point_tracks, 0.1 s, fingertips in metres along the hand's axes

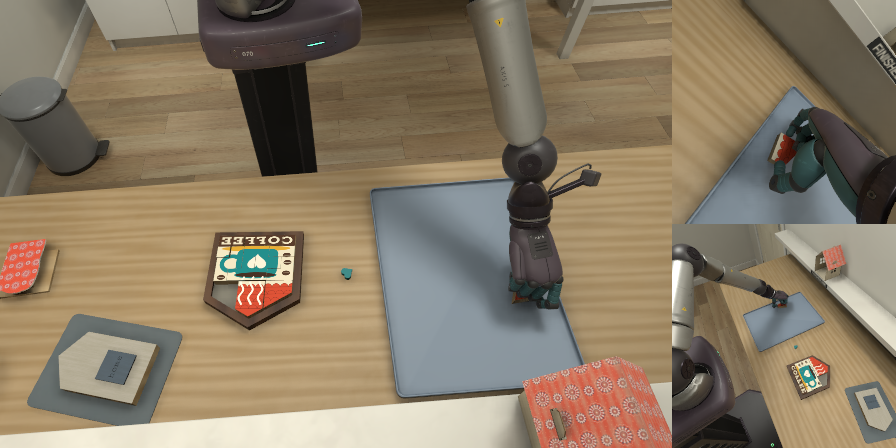R 332 107 794, 3 56 83, 20 81 -55, 26, tips 16 18 107, 17 75 108, 6 43 72, -10 40 64, -21 39 58. Base. Camera 750, -4 -55 -83
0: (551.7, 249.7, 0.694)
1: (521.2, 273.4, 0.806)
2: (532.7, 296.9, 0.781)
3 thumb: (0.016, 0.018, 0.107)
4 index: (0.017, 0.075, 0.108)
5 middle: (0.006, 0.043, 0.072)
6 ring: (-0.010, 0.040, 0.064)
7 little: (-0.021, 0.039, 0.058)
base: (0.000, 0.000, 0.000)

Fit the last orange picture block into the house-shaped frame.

0: (548.8, 237.2, 0.664)
1: (519.7, 267.3, 0.772)
2: (528.0, 283.5, 0.755)
3 thumb: (0.016, 0.024, 0.105)
4 index: (0.017, 0.069, 0.106)
5 middle: (0.006, 0.043, 0.069)
6 ring: (-0.010, 0.040, 0.061)
7 little: (-0.021, 0.039, 0.057)
